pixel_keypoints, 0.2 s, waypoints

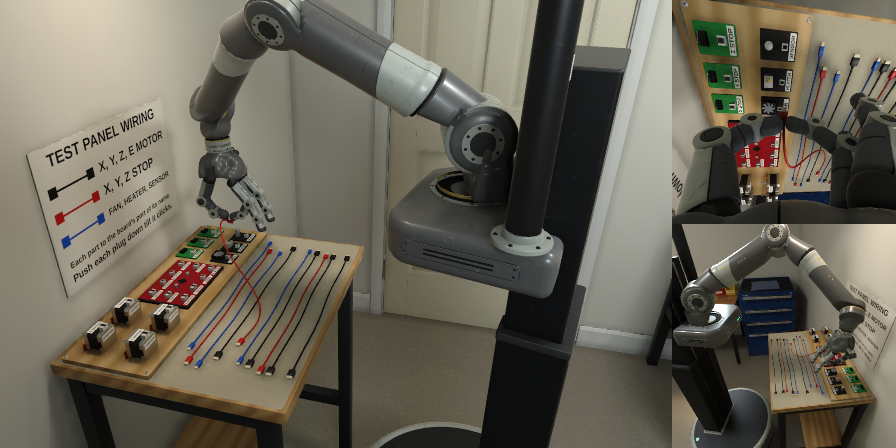R -265 -14 1322, 7 92 39, 97 3 -24, 2, tips 0 -14 157, 30 95 176, 0 12 161, -30 95 176. Base. Camera 694, -1 -89 -45

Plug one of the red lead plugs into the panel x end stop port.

R373420512373492497379492499t500511493i500500500m500480487r500500500 B500500500
